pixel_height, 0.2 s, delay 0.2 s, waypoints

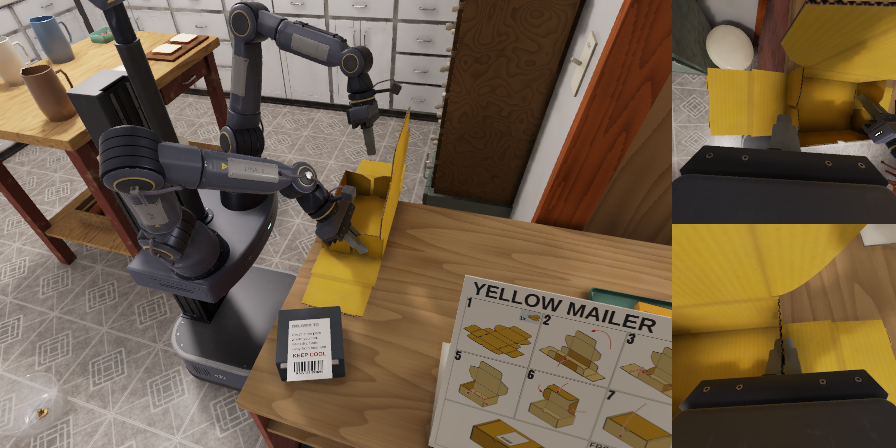R 28 678 613, 61 77 -18, -29 0 -96, 3. L 65 589 878, 15 93 -35, -30 -29 -91, 0. Base. Camera 710, -4 70 71, 100 5 0

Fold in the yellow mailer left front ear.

R361247031504500499498 L378144101481496500500 B500500500
